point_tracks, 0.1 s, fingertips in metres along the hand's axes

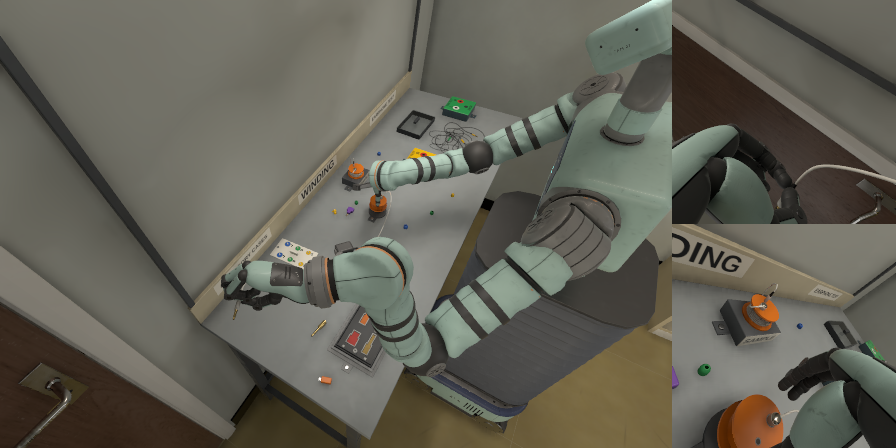R 136 -93 1140, 3 63 77, 13 -77 62, 60, tips 13 3 104, 18 75 105, 3 76 105. L -138 108 493, -67 57 48, 74 46 49, 0, tips 15 -31 91, 16 -45 92, 5 -37 56. Base. Camera 906, -3 -64 -77
0: (379.9, 165.6, 1.047)
1: (376.8, 203.1, 1.115)
2: (378.1, 185.1, 1.165)
3 thumb: (0.013, 0.003, 0.104)
4 index: (0.018, 0.075, 0.105)
5 middle: (0.003, 0.076, 0.105)
10: (287.6, 255.2, 0.436)
11: (241.7, 303.1, 0.498)
12: (229.0, 298.0, 0.489)
13 thumb: (0.015, -0.031, 0.091)
14 index: (0.016, -0.045, 0.092)
15 middle: (0.005, -0.037, 0.056)
base: (0.000, 0.000, 0.000)

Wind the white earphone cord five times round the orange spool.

0: (379.8, 168.3, 1.055)
1: (376.8, 205.3, 1.124)
2: (378.1, 187.7, 1.173)
3 thumb: (0.013, 0.005, 0.104)
5 middle: (0.004, 0.076, 0.105)
10: (287.6, 255.2, 0.436)
11: (241.8, 303.2, 0.498)
12: (228.9, 298.0, 0.488)
13 thumb: (0.015, -0.034, 0.089)
14 index: (0.016, -0.042, 0.090)
